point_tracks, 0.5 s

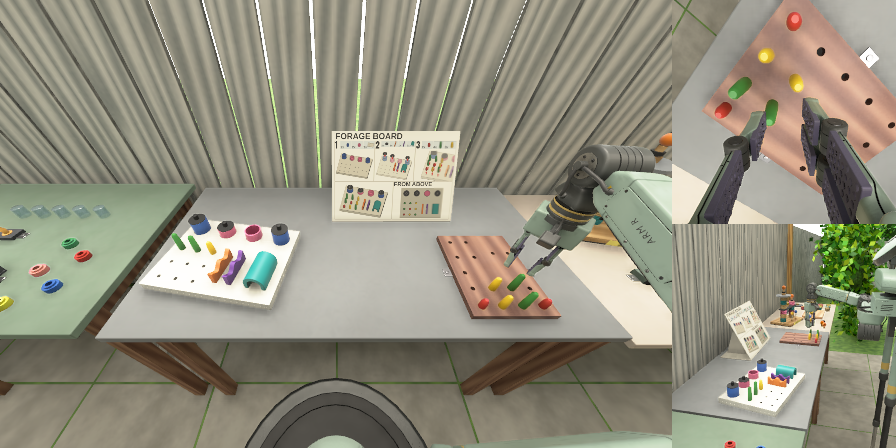R 436 90 539, -1 74 68, -66 -51 55, 33. Base. Head 0 42. Camera 552, 0 -74 -67
0: (556.1, 223.7, 0.458)
1: (535.6, 268.7, 0.525)
2: (510.3, 255.0, 0.554)
base: (0.000, 0.000, 0.000)
head: (0.000, 0.741)

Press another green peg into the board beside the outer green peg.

0: (562.8, 229.9, 0.467)
1: (542.2, 273.5, 0.533)
2: (517.0, 259.6, 0.563)
head: (0.002, 0.741)
